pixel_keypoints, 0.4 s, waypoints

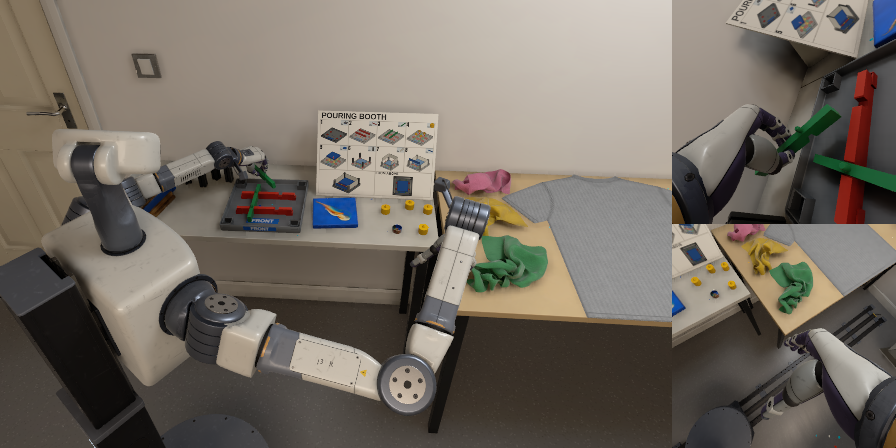R 222 88 1088, -52 55 65, 79 3 61, 96, tips 15 -12 123, 21 106 124, 4 106 125, -13 107 122, -28 104 102. L -279 -193 1746, 7 43 90, -76 60 -23, 7, tips 15 -34 124, 24 -56 125, 6 -57 125, -10 -43 56, -22 -42 51. Base. Camera 1846, -1 -76 -65

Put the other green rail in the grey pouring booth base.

R632513500t500500500i500500500m500500500r500500500l500500500 L423407464432438464437436461t502485495i498508497m500507497r500500500l500500500 B500500500
